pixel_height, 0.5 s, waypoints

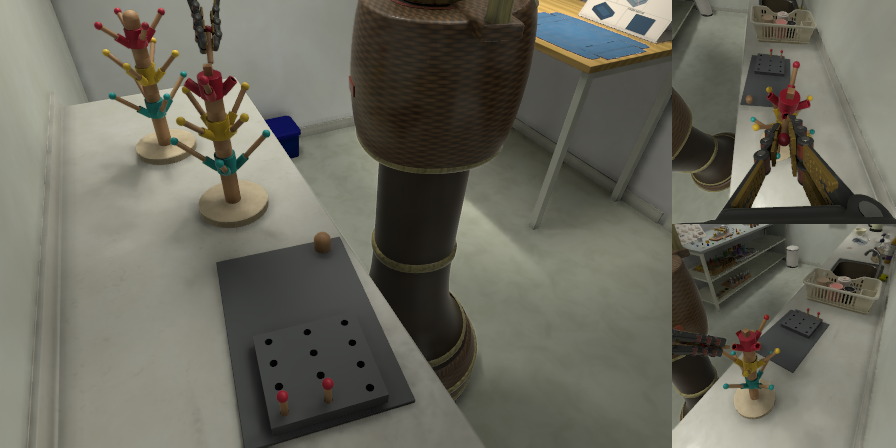R -258 326 957, 13 73 -67, -93 -14 -33, 12. Base. Camera 697, 0 65 76, 100 1 0

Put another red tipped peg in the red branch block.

R209050356499498504488 B500500500
